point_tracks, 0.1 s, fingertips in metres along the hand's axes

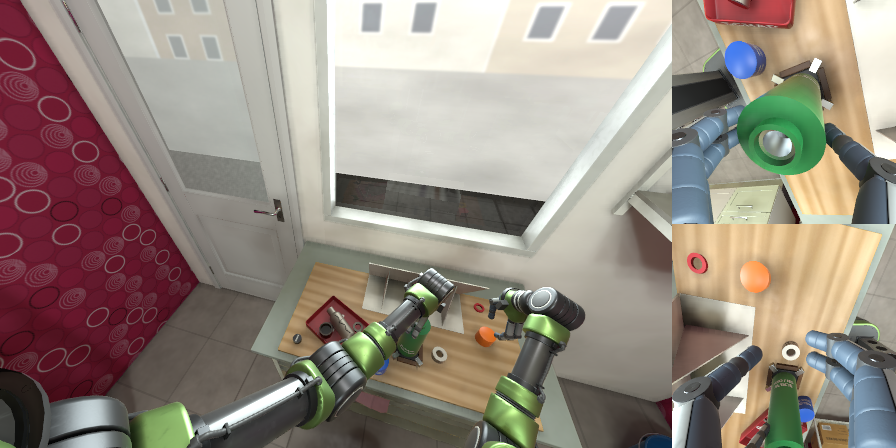R 505 316 755, 0 75 66, 0 66 -75, 42, tips 0 -30 146, 12 29 146, -12 29 146. L 273 335 802, -16 84 51, 65 -30 70, 70, tips 0 44 145, 12 -42 146, -12 -44 146. Base. Camera 982, 0 -75 -66
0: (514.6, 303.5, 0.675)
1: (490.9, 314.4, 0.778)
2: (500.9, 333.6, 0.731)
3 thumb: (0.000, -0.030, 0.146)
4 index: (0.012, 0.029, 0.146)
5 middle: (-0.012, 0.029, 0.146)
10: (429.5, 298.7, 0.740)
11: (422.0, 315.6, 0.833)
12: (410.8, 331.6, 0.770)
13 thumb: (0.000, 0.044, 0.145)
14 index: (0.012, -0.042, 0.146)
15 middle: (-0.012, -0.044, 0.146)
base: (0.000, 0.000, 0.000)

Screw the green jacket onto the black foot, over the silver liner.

0: (514.6, 303.4, 0.676)
1: (490.9, 314.3, 0.778)
2: (501.0, 333.6, 0.731)
3 thumb: (0.000, -0.030, 0.145)
10: (429.5, 298.7, 0.740)
11: (421.3, 316.8, 0.828)
12: (411.8, 330.1, 0.776)
13 thumb: (0.000, 0.014, 0.139)
14 index: (0.012, -0.018, 0.142)
15 middle: (-0.012, -0.019, 0.143)
